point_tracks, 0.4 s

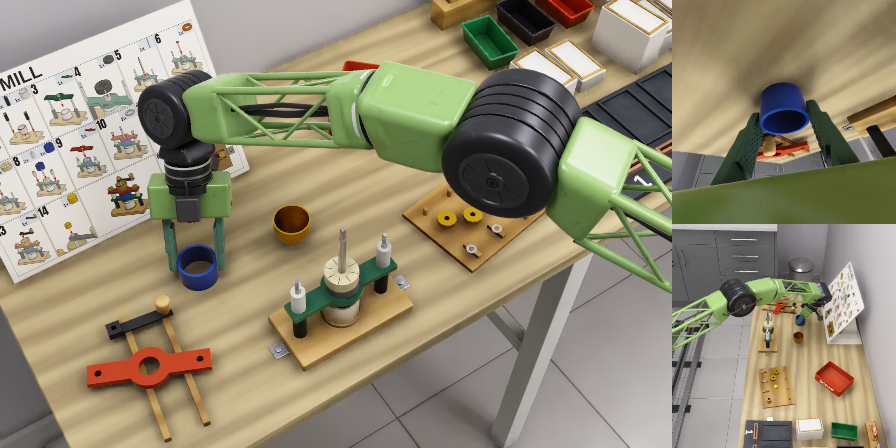R -202 60 1303, 1 89 46, 100 -3 4, 56. Base. Camera 1099, 1 -61 -79
0: (189.3, 189.7, 1.247)
1: (170.3, 265.1, 1.301)
2: (222.8, 263.2, 1.304)
base: (0.000, 0.000, 0.000)

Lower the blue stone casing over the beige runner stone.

0: (186.4, 168.1, 1.207)
1: (171.1, 247.9, 1.260)
2: (221.7, 243.5, 1.265)
